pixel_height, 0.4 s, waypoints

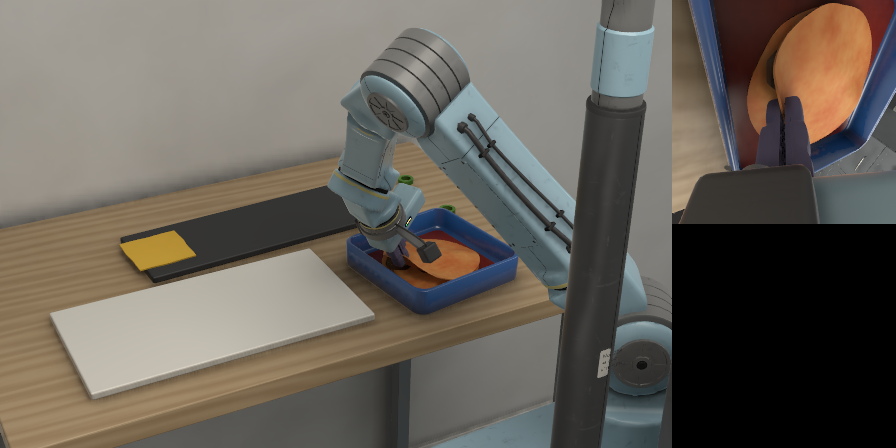R 90 848 1479, 30 87 40, 52 -49 70, 2. Camera 888, 0 47 88, 100 1 0

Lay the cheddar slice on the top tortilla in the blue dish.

R398256041500500500553
